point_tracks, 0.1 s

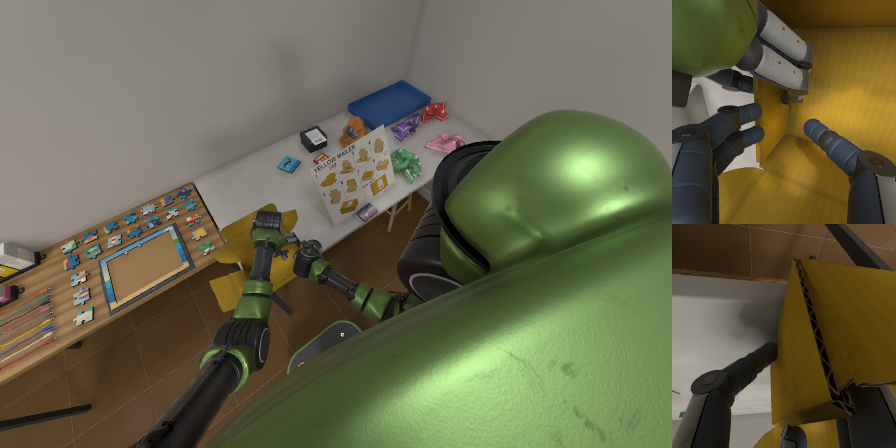R -146 121 974, -42 17 89, -64 64 -42, 5, tips 0 -12 145, 12 13 145, -12 7 143. L -184 95 925, 36 24 90, -75 64 12, 37, tips 0 27 145, 12 -28 146, -12 -25 146. Base. Camera 926, 0 -50 -86
0: (309.7, 249.3, 0.867)
1: (302.9, 249.2, 0.979)
2: (298.7, 253.3, 0.969)
3: (0.000, -0.012, 0.145)
4: (0.012, 0.013, 0.145)
5: (-0.012, 0.007, 0.143)
10: (271.9, 241.2, 0.817)
11: (284.7, 250.7, 0.928)
12: (295.0, 241.9, 0.921)
13: (0.000, 0.027, 0.145)
14: (0.012, -0.028, 0.146)
15: (-0.012, -0.025, 0.146)
base: (0.000, 0.000, 0.000)

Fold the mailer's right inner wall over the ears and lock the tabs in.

0: (309.6, 249.6, 0.867)
1: (302.3, 249.8, 0.979)
2: (299.0, 253.0, 0.970)
3: (0.000, 0.006, 0.136)
4: (0.012, 0.011, 0.146)
5: (-0.012, -0.014, 0.129)
10: (273.3, 242.9, 0.830)
11: (285.6, 252.3, 0.941)
12: (295.7, 243.7, 0.934)
14: (0.012, -0.023, 0.146)
15: (-0.012, -0.028, 0.147)
